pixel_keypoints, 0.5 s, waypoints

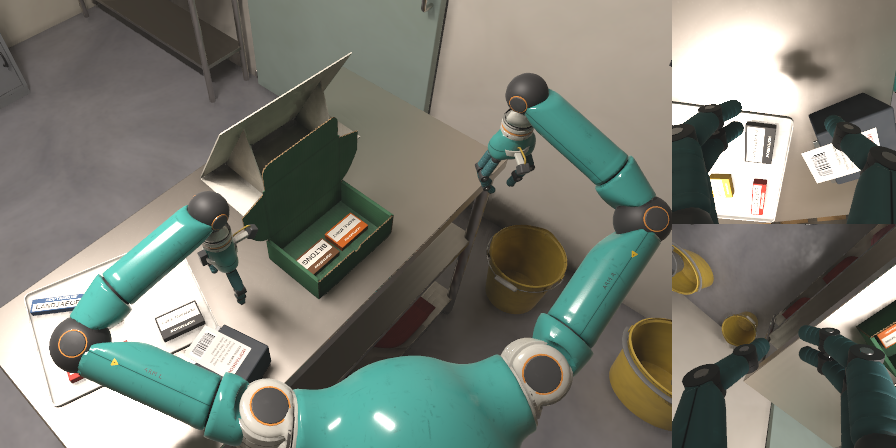R 343 -88 1209, 3 60 80, -99 14 -6, 28, tips 0 -23 146, 12 22 147, -12 22 147. L -221 119 1207, 1 60 80, 57 66 -50, 80, tips 0 49 146, 12 -48 147, -12 -48 147. Base. Camera 1158, 0 -61 -79

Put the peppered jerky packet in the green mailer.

R675374500675433500651438500t500500500i500500500m500500500 L329570517351645514333587518t500500500i500500500m500500500 B500500500
